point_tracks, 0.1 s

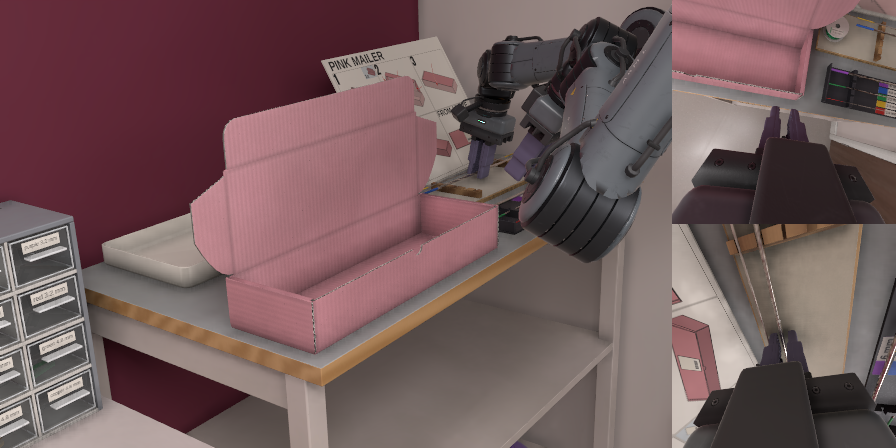R 287 -109 1705, -11 89 44, 74 37 -56, 13. L 269 -83 1240, -39 70 60, 63 -27 73, 14. Base. Camera 464, -5 -95 -31
0: (489.1, 112.3, 1.652)
1: (470.7, 166.1, 1.715)
2: (484.4, 171.6, 1.696)
10: (564.9, 101.9, 1.168)
11: (524.6, 163.6, 1.253)
12: (513.6, 168.8, 1.228)
base: (0.000, 0.000, 0.000)

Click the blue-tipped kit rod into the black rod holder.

0: (489.1, 112.3, 1.652)
1: (473.4, 167.1, 1.711)
2: (481.7, 170.5, 1.700)
